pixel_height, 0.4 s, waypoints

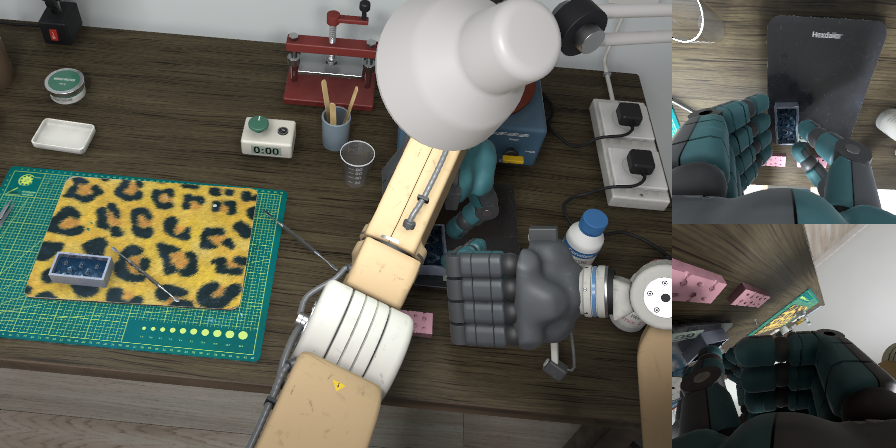R 152 742 465, -90 37 24, -42 -53 -73, 51, tips 0 -106 175, 43 -29 118, 14 -29 118, -14 -29 118, -43 -29 118. L 167 780 594, -1 100 0, 100 1 -3, 40, tips 0 35 180, 43 -31 184, 14 -31 184, -14 -31 184, -43 -31 184. Camera 855, 3 80 60, 100 -4 0

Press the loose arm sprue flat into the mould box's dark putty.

R432286111500500500501t500500499i500500500m500500500r500500500l500500500 L431223075500500500501t500500500i500500500m500500500r500500500l500500500
